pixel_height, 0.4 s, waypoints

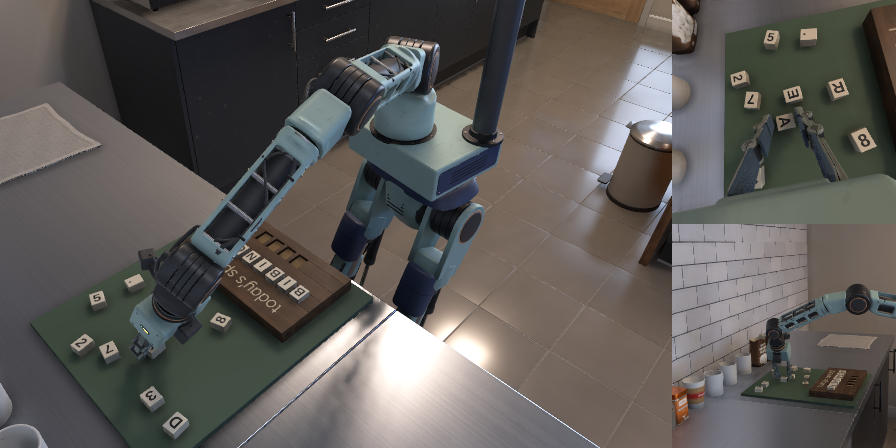R -301 761 591, -42 86 29, 58 1 81, 39. Base. Camera 806, 1 65 76, 100 -1 0

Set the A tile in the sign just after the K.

R151339045500500500482
